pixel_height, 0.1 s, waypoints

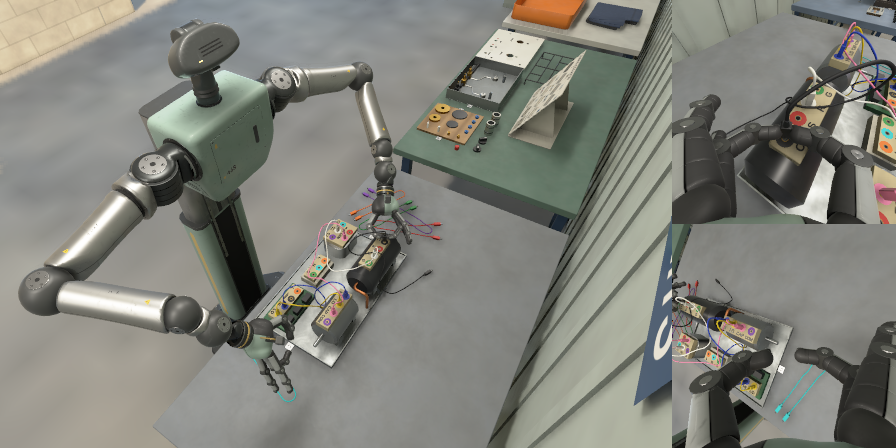R -147 998 476, 61 77 19, -11 32 -94, 22, tips 0 -21 129, 23 101 131, 0 19 130, -23 103 129. L 124 1106 897, -4 48 -87, -100 3 6, 6, tips 0 15 129, 23 -77 145, 0 -9 130, -23 -78 145. Base. Camera 1247, -3 75 66, 100 4 0

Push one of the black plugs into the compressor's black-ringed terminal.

R290345249500500500499t500501500i500502498m500500500r500500500 L384239135502500500494t500490494m500517489r500500500 B500501500
